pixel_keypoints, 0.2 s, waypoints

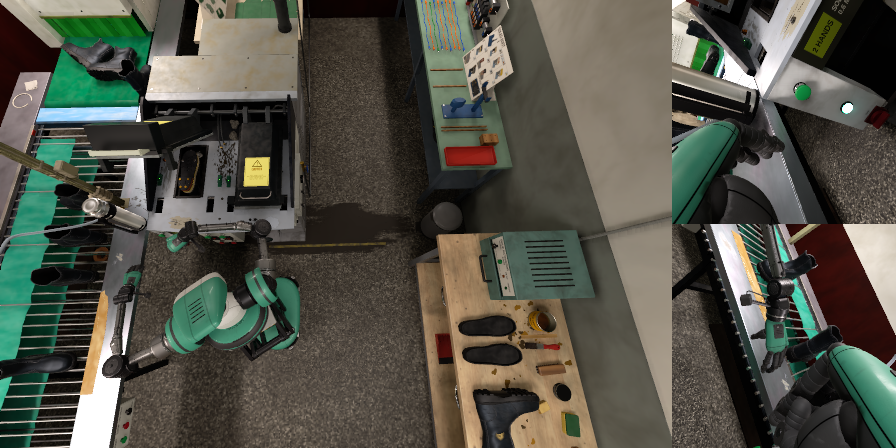R -806 119 1366, -34 12 93, -75 56 -35, 0, tips 21 44 81, 17 48 125, 7 44 74, -10 40 66, -22 38 60. L -1167 315 1568, -42 14 90, -7 98 -18, 96, tips 15 12 123, 21 -104 125, 4 -106 125, -12 -107 122, -28 -105 102. Base. Camera 2448, 1 -27 -96

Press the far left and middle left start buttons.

R346536542352532538348534538t501501500i500500500m500500500r500500500l500500500 L307571534312584534313556530t500500501i500498499m500501500r500500500l500501501 B500500500
